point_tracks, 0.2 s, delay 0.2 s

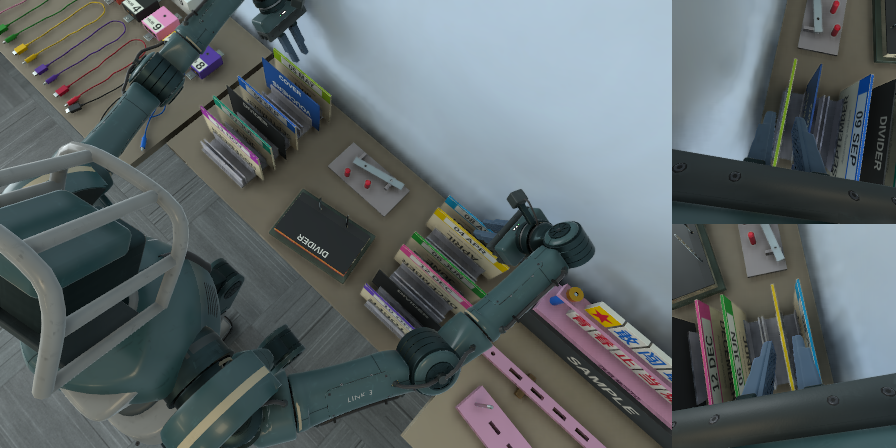R 311 12 919, -35 -10 93, 69 -70 18, 20. L -89 -407 1045, 39 55 74, -69 70 -17, 20. Base. Camera 1807, 4 -32 -95
0: (527.4, 236.4, 0.807)
1: (477.9, 235.6, 0.915)
2: (490.0, 222.1, 0.923)
10: (272.8, 5.2, 0.957)
11: (291.6, 57.0, 1.042)
12: (303.4, 46.3, 1.049)
base: (0.000, 0.000, 0.000)

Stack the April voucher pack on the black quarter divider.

0: (525.4, 238.5, 0.819)
1: (477.0, 237.4, 0.927)
2: (489.1, 224.1, 0.934)
10: (272.8, 5.1, 0.957)
11: (291.6, 57.0, 1.042)
12: (303.5, 46.3, 1.049)
